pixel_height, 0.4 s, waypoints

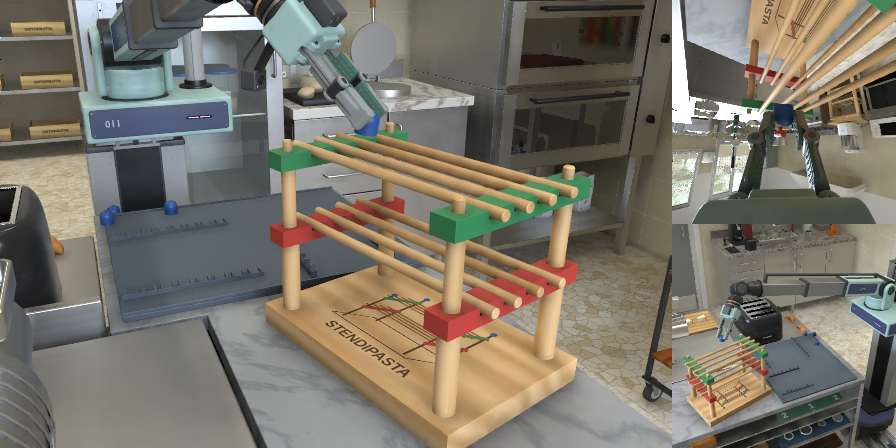R 32 125 671, 61 72 -34, 47 3 88, 24. Base. Camera 437, 0 36 93, 100 0 0

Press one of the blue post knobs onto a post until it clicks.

R432123319494526489476 B500500500
